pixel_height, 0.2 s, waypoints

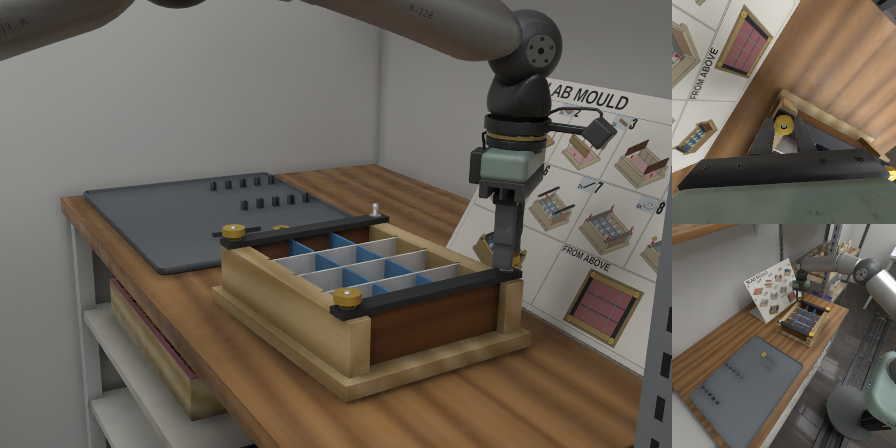R 194 292 875, 0 100 0, -40 0 -92, 27. Base. Camera 400, 0 29 96, 100 -2 0

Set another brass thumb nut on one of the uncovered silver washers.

R508253108499555499473 B500500500
